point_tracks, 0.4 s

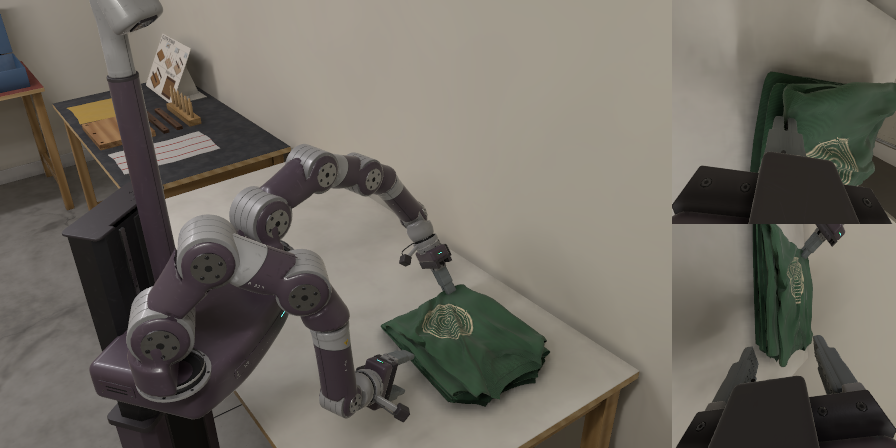R 139 317 1424, 59 -2 81, 23 -96 -19, 70. L 305 175 1810, 45 89 9, 33 -7 -94, 3. Base. Camera 1137, -6 -86 -50
0: (369.8, 383.8, 1.326)
1: (395.2, 391.1, 1.432)
2: (405.7, 352.3, 1.415)
10: (428.5, 248.3, 1.800)
11: (449.8, 287.7, 1.800)
12: (445.6, 287.6, 1.821)
base: (0.000, 0.000, 0.000)

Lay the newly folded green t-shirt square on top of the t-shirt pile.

0: (369.8, 383.7, 1.327)
1: (395.2, 391.0, 1.432)
2: (405.6, 352.2, 1.415)
10: (428.4, 248.3, 1.801)
11: (451.0, 287.8, 1.793)
12: (444.1, 287.5, 1.829)
